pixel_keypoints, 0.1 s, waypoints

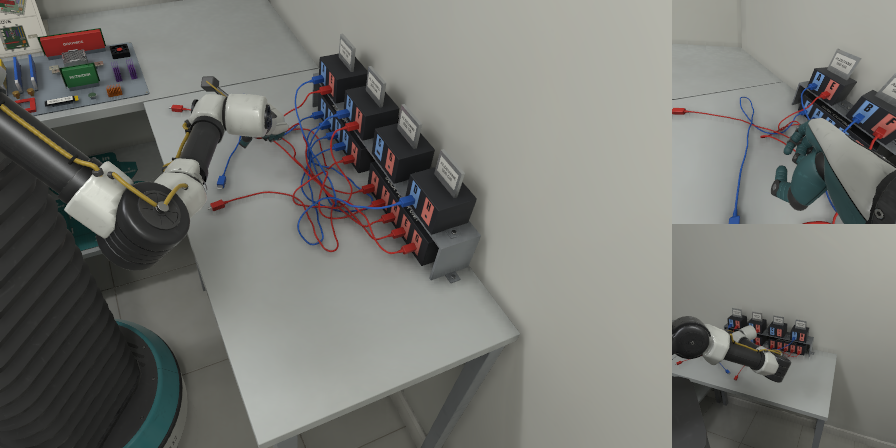R -184 -192 1135, -36 41 84, 52 -65 55, 9, tips 17 30 107, 18 64 108, 6 43 74, -10 40 66, -21 39 59. Base. Camera 825, 6 -66 -75

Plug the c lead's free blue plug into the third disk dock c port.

R423319537406390510404375514t500500500i500501500m500500500r500500500l501500500 B500500500
